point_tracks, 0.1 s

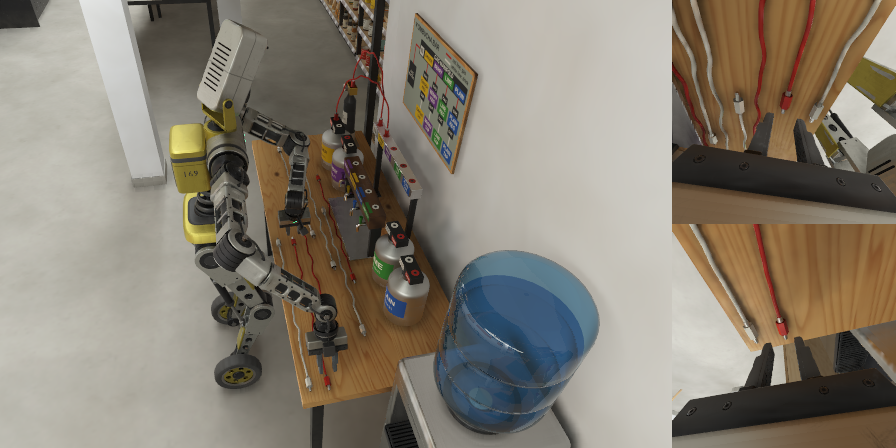R -24 412 1411, 3 90 44, 98 -12 18, 29. L -158 27 1831, -10 52 85, -97 13 -19, 29. Base. Camera 1321, 4 -74 -67
0: (325.2, 333.2, 1.358)
1: (318.2, 368.0, 1.406)
2: (335.1, 365.1, 1.415)
10: (293.4, 213.0, 1.729)
11: (286.0, 231.0, 1.827)
12: (299.1, 229.3, 1.836)
base: (0.000, 0.000, 0.000)

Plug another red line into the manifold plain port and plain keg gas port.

0: (325.0, 333.7, 1.358)
1: (317.9, 368.8, 1.405)
2: (334.7, 365.9, 1.414)
10: (293.1, 213.6, 1.728)
11: (285.7, 231.5, 1.826)
12: (298.8, 229.8, 1.835)
